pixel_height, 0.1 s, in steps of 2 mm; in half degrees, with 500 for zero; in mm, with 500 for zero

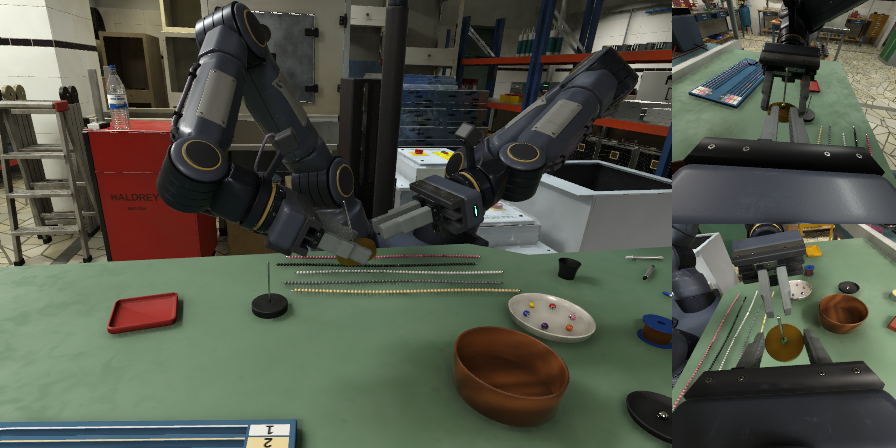R 30 219 497, 87 46 21, 23 0 -97, 55. L 74 198 513, -90 29 -32, -33 3 95, 14. Camera 1251, 1 36 93, 100 -3 0

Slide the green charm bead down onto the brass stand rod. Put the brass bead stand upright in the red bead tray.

R341244515500505501491 L406220529500500500500
